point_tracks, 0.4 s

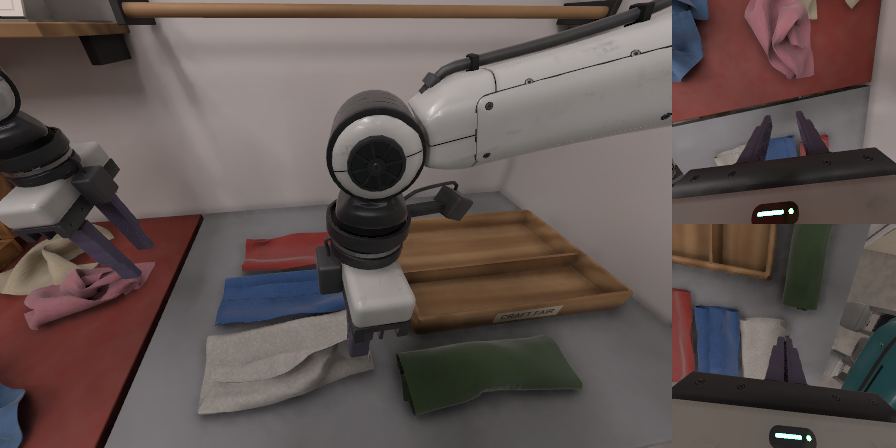R 28 152 340, 1 80 60, 16 59 -79, 2. L -319 52 424, 4 68 73, -13 -72 68, 46. Base. Camera 413, 0 -80 -60
0: (361.8, 278.2, 0.268)
1: (354.9, 333.7, 0.349)
2: (358.7, 350.0, 0.331)
10: (78.5, 199.5, 0.336)
11: (142.4, 239.6, 0.446)
12: (126.7, 272.9, 0.402)
base: (0.000, 0.000, 0.000)

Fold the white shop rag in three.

0: (363.6, 281.3, 0.266)
1: (356.3, 335.9, 0.347)
2: (359.9, 353.4, 0.329)
10: (78.8, 199.6, 0.336)
11: (142.4, 239.8, 0.447)
12: (126.7, 273.0, 0.402)
